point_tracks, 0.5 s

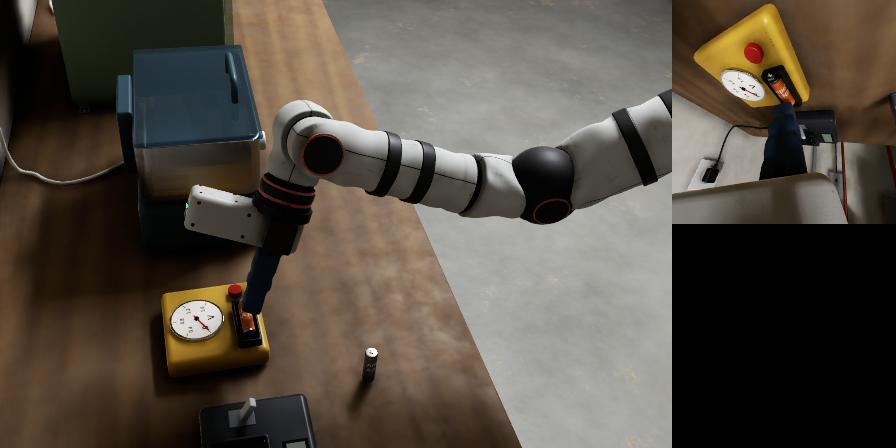R -99 90 871, -31 91 27, 93 24 28, 0. Camera 718, 5 -75 -66
0: (281.0, 206.3, 0.839)
1: (242.9, 298.0, 0.868)
2: (259.2, 301.6, 0.874)

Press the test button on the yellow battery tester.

0: (261.5, 193.2, 0.867)
1: (221.3, 273.4, 0.913)
2: (236.2, 279.9, 0.913)
